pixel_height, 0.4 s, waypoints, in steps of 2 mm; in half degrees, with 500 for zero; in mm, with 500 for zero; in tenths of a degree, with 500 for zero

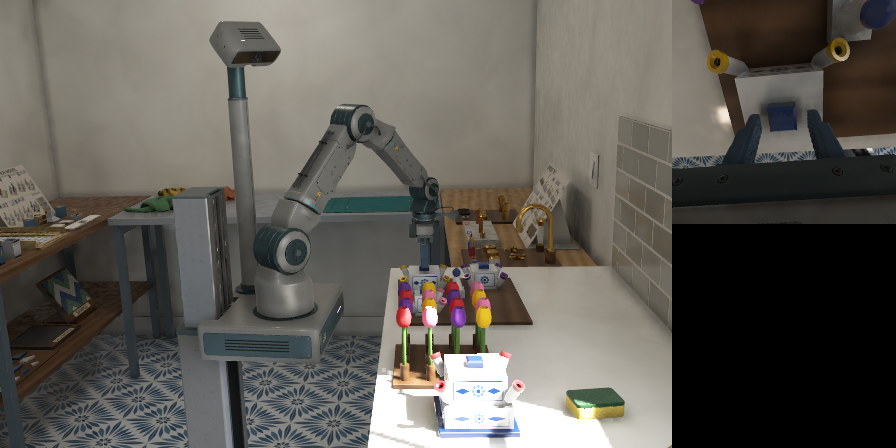R 242 601 2040, -1 100 0, -9 0 -100, 48. Base. Camera 1608, -1 23 97, 100 4 0

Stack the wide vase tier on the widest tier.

R424265496500500500500 B500500500
